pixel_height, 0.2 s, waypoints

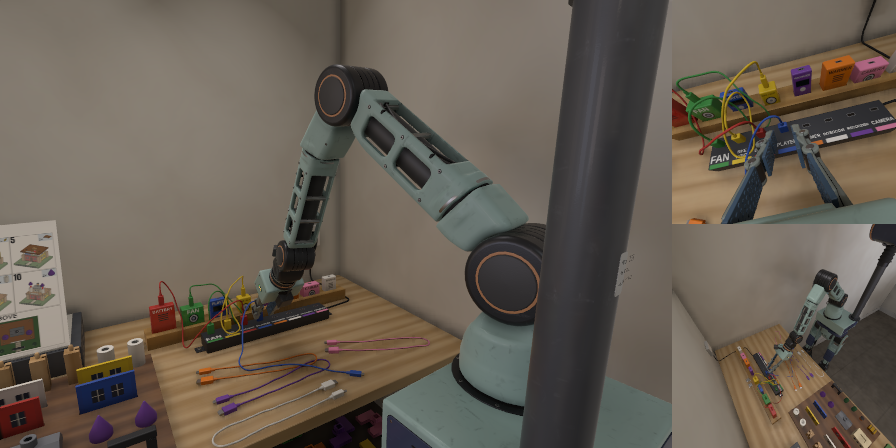R -191 442 942, -37 72 59, 84 -2 55, 28. Camera 518, 0 22 98, 100 0 0

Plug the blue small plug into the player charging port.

R269302106490490485500
